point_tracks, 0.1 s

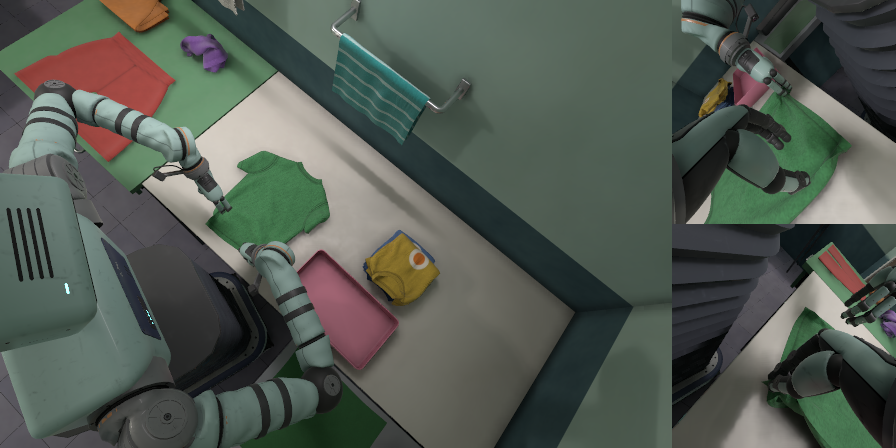R -230 105 1008, -7 42 91, -73 -64 24, 0, tips 12 34 105, 18 40 105, 3 40 106. L -330 -56 1000, -13 34 93, -76 -64 13, 40, tips 13 -13 104, 18 -65 105, 3 -65 105. Base. Camera 1037, 10 -31 -95
0: (245.3, 245.2, 0.899)
1: (254.6, 263.3, 1.005)
2: (249.7, 258.5, 1.010)
3: (0.012, 0.034, 0.105)
4: (0.018, 0.040, 0.105)
5: (0.003, 0.040, 0.106)
10: (206.5, 183.5, 0.888)
11: (207.4, 195.8, 1.003)
12: (223.0, 209.7, 0.996)
13: (0.013, -0.013, 0.104)
14: (0.018, -0.065, 0.105)
15: (0.003, -0.065, 0.105)
base: (0.000, 0.000, 0.000)

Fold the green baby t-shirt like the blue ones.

0: (245.4, 245.2, 0.899)
1: (254.7, 263.3, 1.005)
2: (249.8, 258.5, 1.010)
3: (0.019, 0.072, 0.081)
4: (0.014, 0.016, 0.090)
5: (0.005, 0.025, 0.097)
10: (220.0, 179.0, 0.878)
11: (219.9, 191.9, 0.994)
12: (236.1, 205.2, 0.987)
13: (0.012, -0.012, 0.105)
15: (0.004, -0.065, 0.105)
